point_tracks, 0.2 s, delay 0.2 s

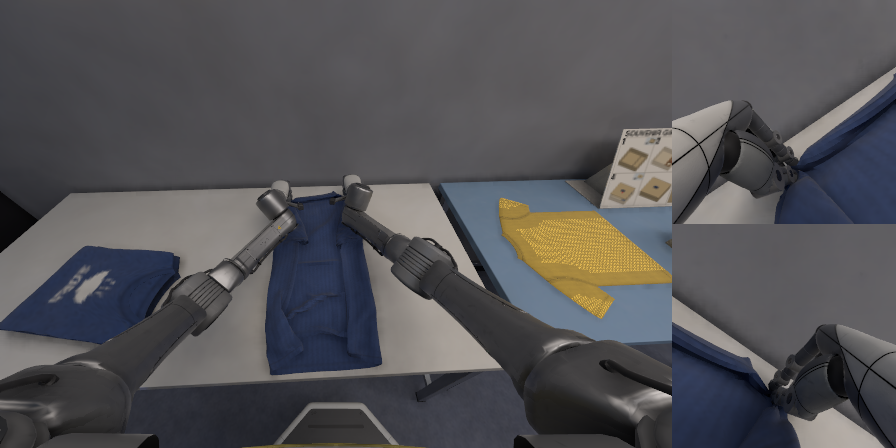R 47 -126 977, -3 32 95, -6 -95 32, 0, tips 18 45 133, 27 57 136, 3 48 134, -12 50 131. L -196 -100 952, -3 32 95, 6 95 -32, 0, tips 17 -41 134, 26 -55 136, 7 -54 137, -11 -51 131. Base. Head 0 46. Camera 646, 0 -69 -72
0: (348.5, 178.8, 0.864)
1: (346.3, 195.2, 0.974)
2: (346.0, 190.9, 0.981)
3: (0.018, 0.045, 0.133)
4: (0.027, 0.057, 0.136)
5: (0.003, 0.048, 0.134)
6: (-0.012, 0.050, 0.131)
10: (281.6, 184.6, 0.838)
11: (287.2, 200.8, 0.949)
12: (287.2, 196.4, 0.955)
13: (0.017, -0.041, 0.134)
14: (0.026, -0.055, 0.136)
15: (0.007, -0.054, 0.137)
16: (-0.011, -0.051, 0.131)
base: (0.000, 0.000, 0.000)
head: (0.002, 0.804)

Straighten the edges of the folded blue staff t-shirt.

0: (348.8, 178.7, 0.863)
1: (346.6, 195.1, 0.974)
2: (346.3, 190.8, 0.980)
3: (0.022, 0.080, 0.114)
4: (0.018, 0.030, 0.124)
5: (0.005, 0.042, 0.129)
6: (-0.011, 0.051, 0.131)
10: (281.5, 184.8, 0.839)
11: (287.1, 201.0, 0.949)
12: (287.2, 196.5, 0.956)
13: (0.022, -0.080, 0.114)
14: (0.019, -0.031, 0.124)
15: (0.005, -0.039, 0.128)
16: (-0.011, -0.052, 0.131)
head: (0.003, 0.804)
